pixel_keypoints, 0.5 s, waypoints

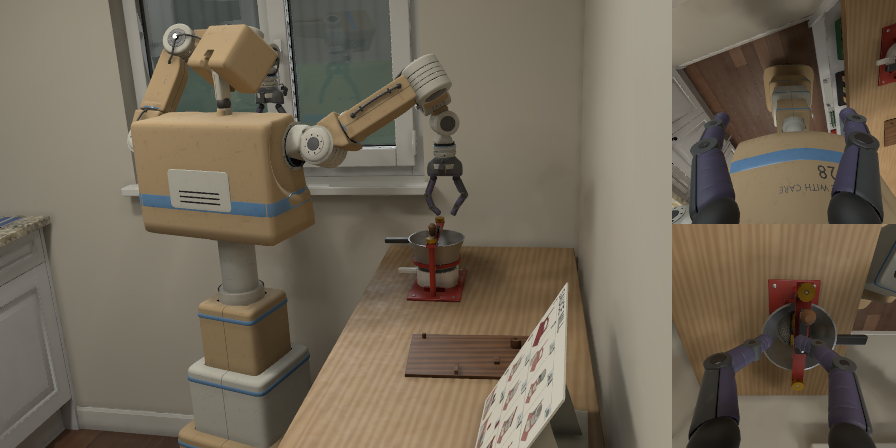R 292 -36 1971, 5 97 25, -96 -2 28, 25, tips 0 -22 145, 0 19 146. L -184 -255 2158, 7 96 28, 87 8 -48, 126, tips 0 75 146, 0 -74 147. Base. Camera 783, -7 -96 -29

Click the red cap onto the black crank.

R633454442644523442622522444t500498501i500503501 L433307500457370500416368500 B500500500
